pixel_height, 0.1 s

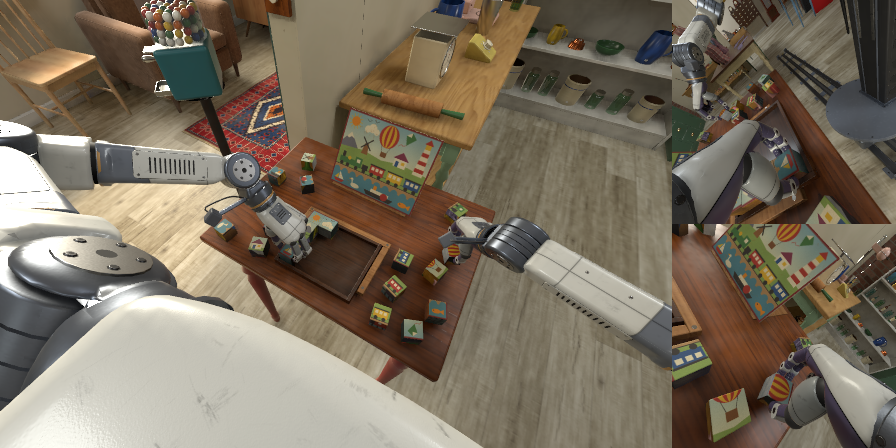R 290 592 353, 0 100 0, 8 0 100, 34, tips 15 21 124, 24 70 126, 7 71 125, -10 41 65, -22 39 59. L -111 588 349, 0 100 1, -86 0 52, 34, tips 15 -22 124, 24 -71 125, 6 -71 125, -10 -43 56, -22 -41 51. Camera 629, 0 81 59, 100 0 0

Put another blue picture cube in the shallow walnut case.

R455249036500500500484t501515497i499493498m499495499r500500498l501501497 L289250040500500500504t500503500i500497500m500497500r500500500l500500500
